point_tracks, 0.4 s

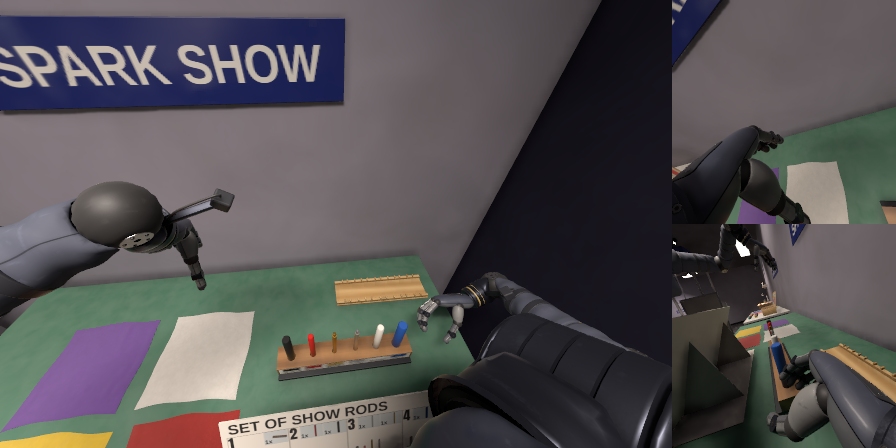R 277 301 624, -44 88 -15, -89 -42 19, 47, tips 15 15 124, 21 78 125, 4 78 125, -13 79 122, -28 81 109. L -277 76 449, 0 77 64, 50 55 -66, 96, tips 15 12 123, 21 -106 124, 4 -106 125, -13 -107 122, -28 -104 102. Base. Head -30 40. Camera 1551, 0 -77 -64
0: (450.6, 291.3, 0.641)
1: (446.6, 337.5, 0.617)
2: (423.0, 325.2, 0.630)
3: (0.015, 0.015, 0.124)
4: (0.021, 0.078, 0.125)
5: (0.004, 0.078, 0.125)
6: (-0.013, 0.079, 0.122)
7: (-0.028, 0.081, 0.109)
10: (167.9, 213.5, 0.371)
11: (199.7, 282.2, 0.410)
12: (194.1, 243.2, 0.487)
13: (0.015, 0.012, 0.123)
14: (0.021, -0.106, 0.124)
15: (0.004, -0.106, 0.125)
16: (-0.013, -0.107, 0.122)
17: (-0.028, -0.104, 0.102)
base: (0.000, 0.000, 0.000)
head: (-0.529, 0.699)

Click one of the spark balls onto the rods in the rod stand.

0: (457.6, 296.6, 0.608)
1: (454.8, 342.0, 0.611)
2: (430.7, 333.4, 0.615)
7: (-0.027, 0.081, 0.109)
10: (167.9, 213.5, 0.371)
11: (199.7, 282.1, 0.410)
12: (194.1, 243.2, 0.487)
